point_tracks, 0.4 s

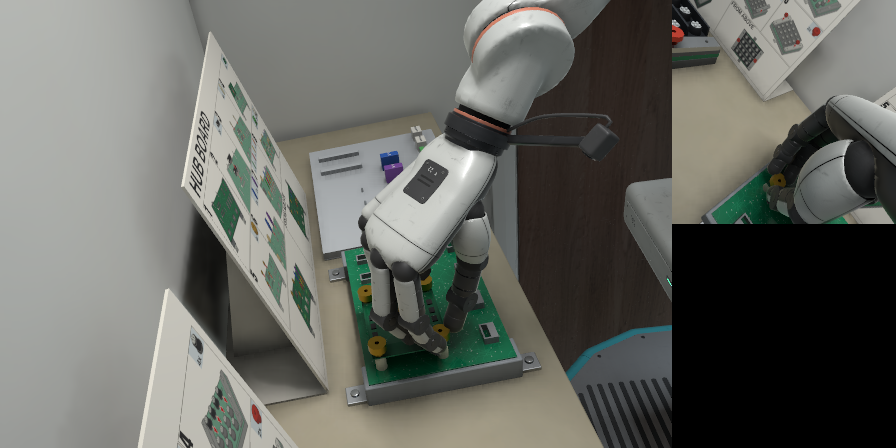R 110 106 702, 18 81 56, -85 41 -33, 10, tips 21 50 176, 34 82 178, 9 82 178, -14 57 91, -30 56 82. Camera 561, -17 -81 -57
0: (428.5, 232.9, 0.634)
1: (451.2, 317.6, 0.706)
2: (428.2, 330.9, 0.697)
3: (0.021, 0.050, 0.176)
4: (0.034, 0.082, 0.178)
5: (0.009, 0.082, 0.178)
6: (-0.014, 0.057, 0.091)
7: (-0.030, 0.056, 0.082)

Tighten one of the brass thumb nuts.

0: (429.5, 233.2, 0.632)
1: (449.4, 322.0, 0.700)
2: (431.1, 326.9, 0.699)
3: (0.024, 0.071, 0.169)
4: (0.032, 0.071, 0.174)
5: (0.008, 0.070, 0.173)
6: (-0.014, 0.058, 0.085)
7: (-0.029, 0.058, 0.077)
